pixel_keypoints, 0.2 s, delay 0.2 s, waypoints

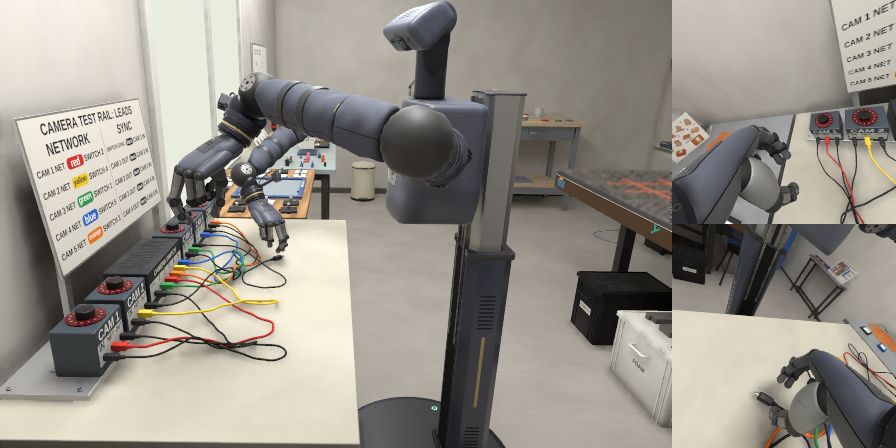R -174 61 1405, 4 94 35, 68 23 -69, 34, tips 15 22 124, 23 71 125, 7 71 125, -10 40 66, -22 39 60. L -229 -19 833, -6 93 36, 81 -17 56, 33, tips 15 -22 124, 23 -71 125, 6 -71 125, -10 -40 66, -22 -39 59. Base. Camera 544, 1 -95 -31

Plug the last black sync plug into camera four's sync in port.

R436481507435537504444543509t500504500i500496500m500495500r500500499l500500500 L362377501378478499352485502t500500501i500501500m500500500r500500500l500500499 B500500501
